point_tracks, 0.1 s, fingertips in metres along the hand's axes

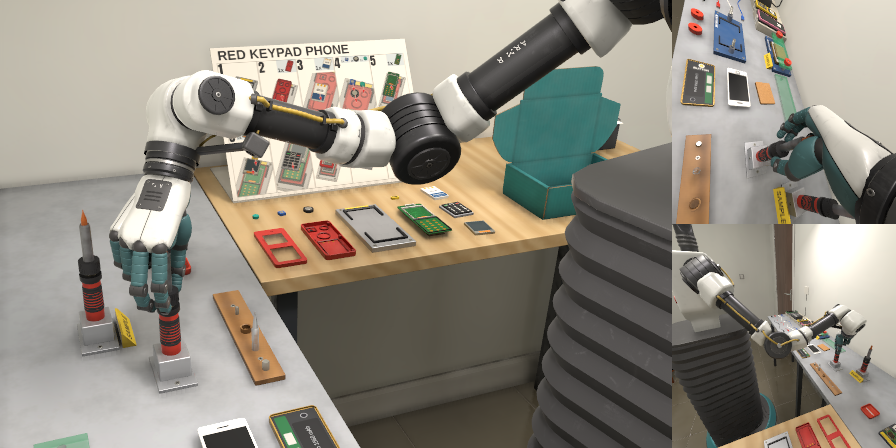R -203 83 904, -3 90 43, -24 41 -88, 31, tips 15 24 124, 24 69 125, 6 70 125, -10 40 66, -21 39 59. Base. Camera 583, 3 -90 -42
0: (158.6, 200.5, 0.852)
1: (174.6, 281.8, 0.926)
2: (156.2, 302.5, 0.882)
3 thumb: (0.015, 0.024, 0.124)
4 index: (0.024, 0.069, 0.125)
5 middle: (0.006, 0.070, 0.125)
6 ring: (-0.010, 0.040, 0.066)
7 little: (-0.021, 0.039, 0.059)
base: (0.000, 0.000, 0.000)

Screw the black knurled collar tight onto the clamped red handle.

0: (157.6, 199.8, 0.853)
1: (165.8, 281.1, 0.926)
2: (163.9, 302.4, 0.881)
4 index: (0.024, 0.070, 0.125)
7 little: (-0.021, 0.040, 0.060)
